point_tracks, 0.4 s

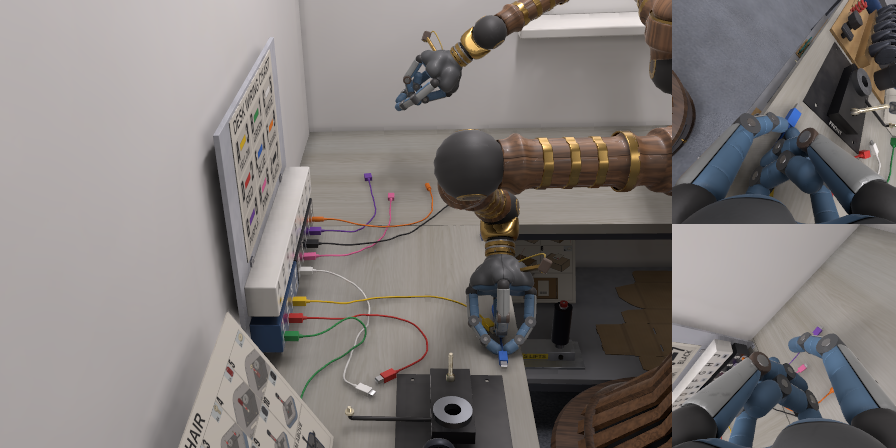R 171 -319 2017, -74 54 40, 67 68 30, 0, tips 0 27 137, 22 0 179, 0 -26 94, -23 1 179. L 320 237 1487, -4 95 -30, -12 -31 -94, 0, tips 0 -27 137, 10 5 176, 0 25 94, -11 5 176. Base. Camera 962, -6 -87 -49
0: (436.9, 72.2, 1.969)
1: (398.1, 98.0, 2.014)
2: (403.0, 103.6, 2.020)
3: (0.000, 0.027, 0.137)
4: (0.022, 0.000, 0.179)
5: (0.000, -0.026, 0.094)
6: (-0.023, 0.001, 0.179)
10: (499.9, 285.4, 1.523)
11: (501.7, 345.5, 1.477)
12: (500.8, 347.1, 1.496)
13: (0.000, -0.027, 0.137)
14: (0.010, 0.005, 0.176)
15: (0.000, 0.025, 0.094)
16: (-0.011, 0.005, 0.176)
base: (0.000, 0.000, 0.000)

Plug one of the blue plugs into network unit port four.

0: (436.7, 72.3, 1.969)
1: (397.9, 98.1, 2.014)
2: (402.8, 103.6, 2.020)
3: (0.000, 0.035, 0.121)
4: (0.022, 0.000, 0.178)
5: (0.000, -0.025, 0.110)
10: (499.7, 286.2, 1.517)
11: (501.5, 346.6, 1.472)
12: (500.6, 348.1, 1.491)
13: (0.000, -0.034, 0.122)
14: (-0.007, -0.001, 0.164)
15: (0.000, 0.024, 0.109)
16: (0.007, -0.001, 0.164)
